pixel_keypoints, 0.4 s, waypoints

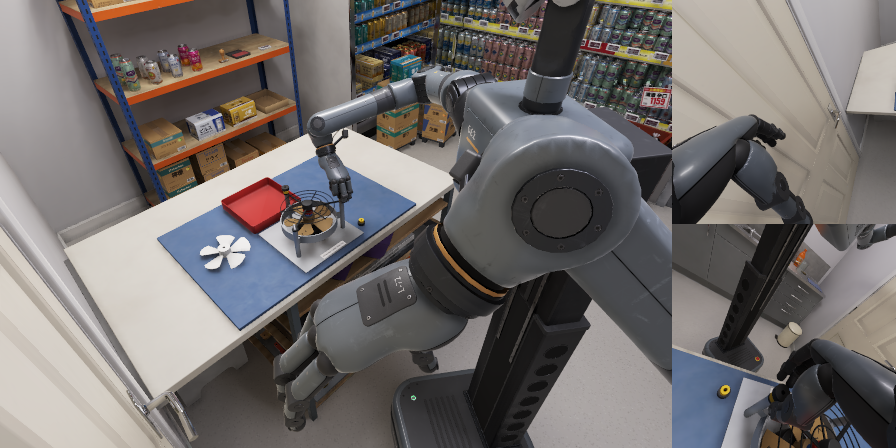R 18 -97 1315, 6 76 65, 42 57 -71, 31, tips 17 23 124, 26 70 125, 6 70 125, -13 40 67. L 23 129 358, 5 76 65, 99 -12 6, 96, tips 17 13 122, 29 -106 123, 6 -107 125, -18 -107 121. Base. Camera 946, -5 -76 -65

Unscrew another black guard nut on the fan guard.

R502408500508447501501463497t500500500i500501500m500500500r500500500 L524580500589702500461729499 B500500500
